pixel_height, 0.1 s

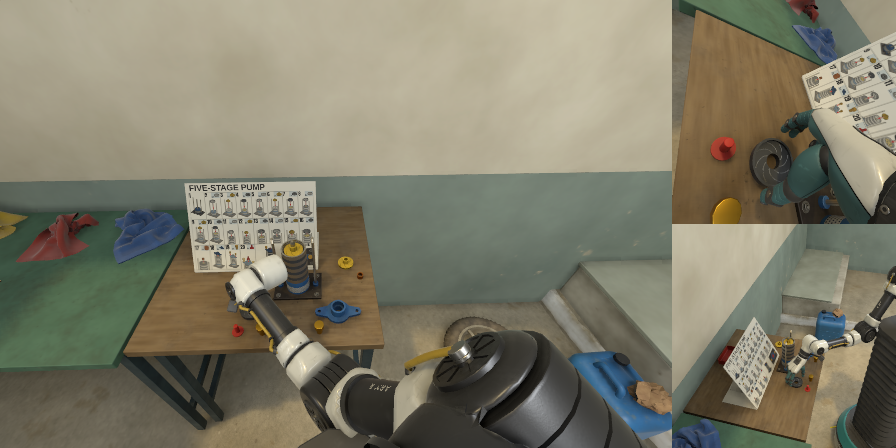R -254 718 475, 0 100 0, -83 0 55, 84, tips 15 -3 125, 24 96 126, 6 97 125, -10 40 66, -21 40 59. Base. Head -42 41. Camera 756, 0 65 76, 100 0 0

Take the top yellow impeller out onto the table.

R248300048500500500494t500505500i500495500m500494500r500500500l500500500 B500500500
